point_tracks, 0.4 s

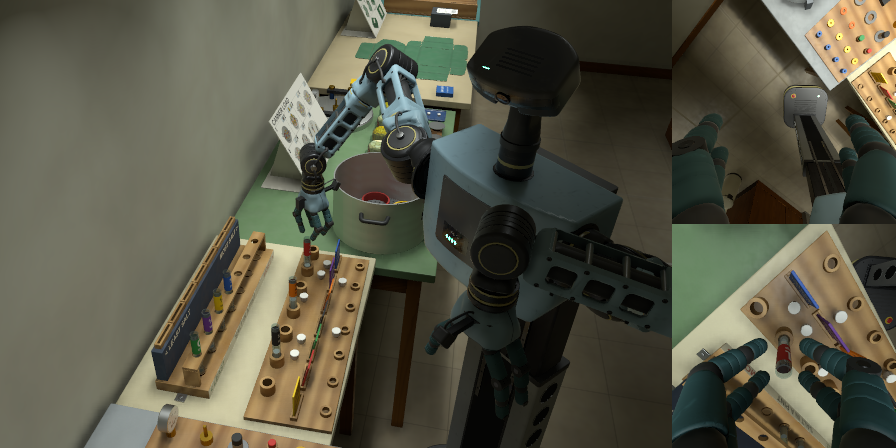R -63 16 1728, -2 81 59, 66 46 -60, 29, tips 19 -23 131, 19 22 131, -19 22 131, -19 -23 131. L 188 198 860, -2 81 59, -59 -48 64, 112, tips 19 66 131, 19 -66 131, -19 -66 131, -19 66 131. Base. Camera 1189, 2 -81 -59
0: (311.9, 191.9, 1.657)
1: (306.2, 224.6, 1.743)
2: (317.7, 232.9, 1.714)
3: (0.019, -0.023, 0.131)
4: (0.019, 0.022, 0.131)
5: (-0.019, 0.022, 0.131)
6: (-0.019, -0.023, 0.131)
10: (488.3, 304.7, 0.789)
11: (440.0, 340.1, 0.902)
12: (511.4, 401.8, 0.818)
13: (0.019, 0.066, 0.131)
14: (0.019, -0.066, 0.131)
15: (-0.019, -0.066, 0.131)
16: (-0.019, 0.066, 0.131)
base: (0.000, 0.000, 0.000)

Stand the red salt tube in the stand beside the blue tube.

0: (311.8, 201.1, 1.675)
1: (306.8, 233.4, 1.759)
2: (316.9, 241.0, 1.732)
3: (0.019, -0.019, 0.131)
4: (0.019, 0.018, 0.131)
5: (-0.019, 0.018, 0.131)
6: (-0.019, -0.017, 0.130)
10: (487.8, 304.5, 0.789)
11: (439.5, 339.9, 0.903)
12: (510.9, 401.6, 0.818)
